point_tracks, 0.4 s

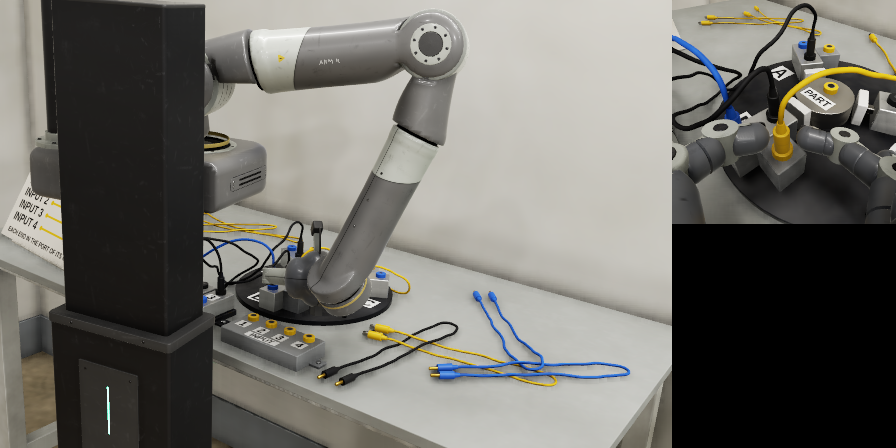R -70 100 1538, -27 2 96, 96 4 27, 21, tips 0 -24 158, 30 102 173, 0 21 161, -30 103 173. Base. Camera 636, 6 -95 -30
0: (314.3, 277.5, 1.422)
1: (288.5, 274.3, 1.532)
2: (309.3, 274.8, 1.543)
3: (0.000, -0.024, 0.158)
4: (0.030, 0.102, 0.173)
5: (0.000, 0.021, 0.161)
6: (-0.030, 0.103, 0.173)
base: (0.000, 0.000, 0.000)

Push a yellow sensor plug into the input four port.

0: (316.0, 279.3, 1.409)
1: (289.4, 275.9, 1.519)
2: (311.2, 276.4, 1.530)
4: (0.030, 0.124, 0.158)
5: (0.000, 0.022, 0.160)
6: (-0.030, 0.124, 0.158)
